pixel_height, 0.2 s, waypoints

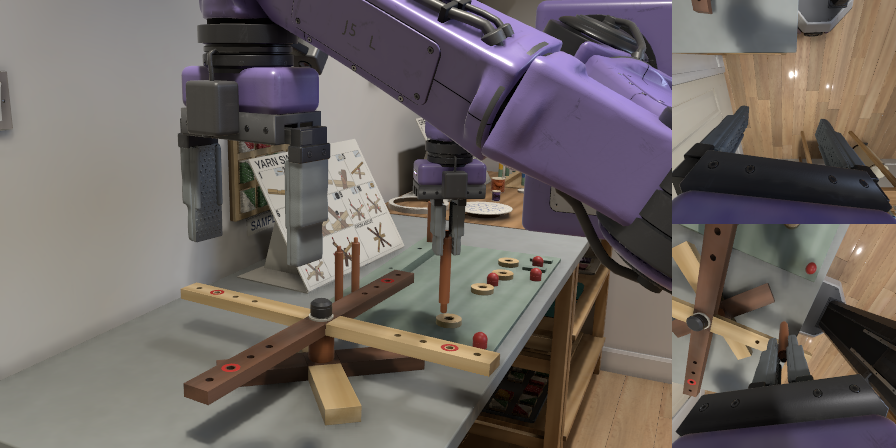R 161 277 993, 0 100 0, 100 0 6, 14. L -62 136 515, 0 100 0, 78 0 -62, 94. Base. Camera 490, 0 24 97, 100 0 0

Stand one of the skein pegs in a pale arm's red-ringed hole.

R451263207499476500486 L251233354500500500500 B500500500
